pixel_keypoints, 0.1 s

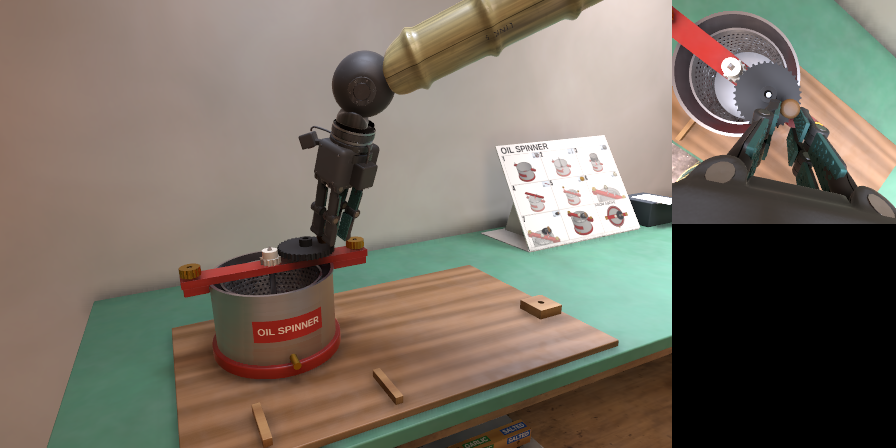R -7 4 710, -19 84 50, 73 -22 65, 21. Camera 410, -5 -96 -28

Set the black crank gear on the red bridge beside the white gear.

R511406501489509506502503496
